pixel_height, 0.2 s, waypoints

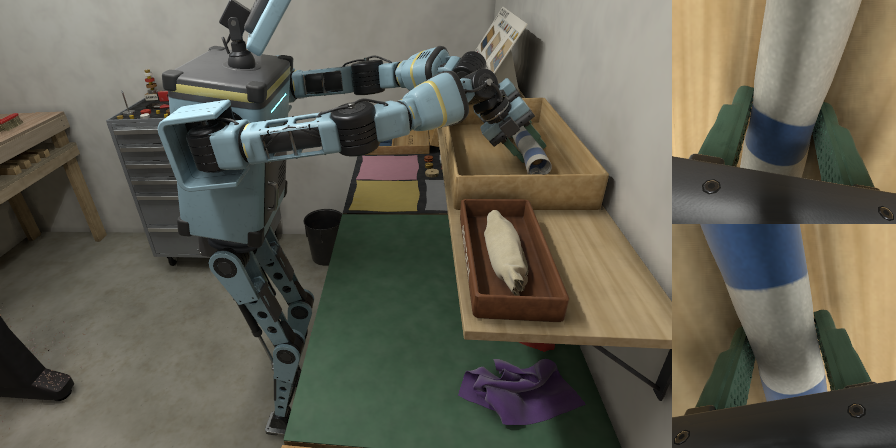R 436 452 1030, 65 75 -11, 74 -66 -12, 44. L 457 448 1185, 66 74 -10, -73 67 13, 44. Base. Camera 833, -4 52 86, 100 8 0

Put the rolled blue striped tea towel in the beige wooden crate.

R530150380500500501490 L517126383500500501490 B500500500
